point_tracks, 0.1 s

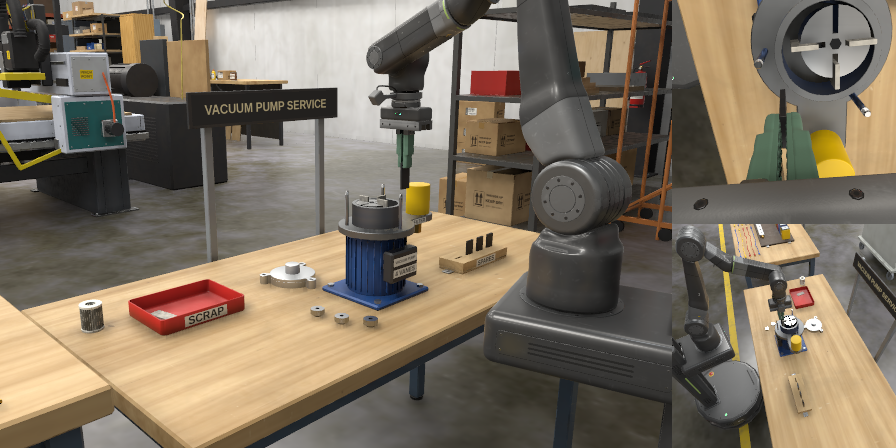R 153 -137 1358, 1 97 25, -69 -17 70, 4. Base. Camera 514, 0 -97 -25
0: (404.9, 106.1, 1.328)
1: (408.0, 161.6, 1.349)
2: (399.8, 160.5, 1.366)
base: (0.000, 0.000, 0.000)

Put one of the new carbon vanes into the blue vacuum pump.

0: (380.3, 103.5, 1.318)
1: (383.0, 159.5, 1.341)
2: (376.2, 158.5, 1.355)
